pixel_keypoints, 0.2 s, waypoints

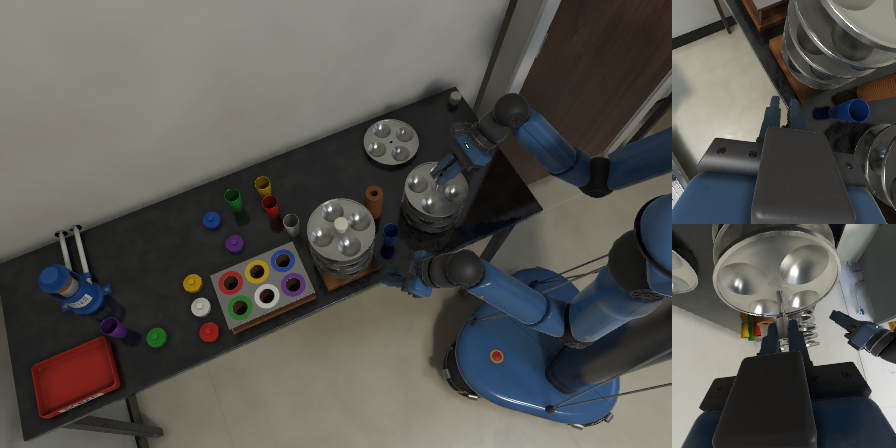R 252 -116 1214, -58 59 56, 43 81 -40, 16. L 129 128 1192, -60 16 79, 25 -89 37, 14. Base. Camera 1234, -3 -43 -90

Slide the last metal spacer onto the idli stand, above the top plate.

R636384514599428510603437516 L589572500 B500500500
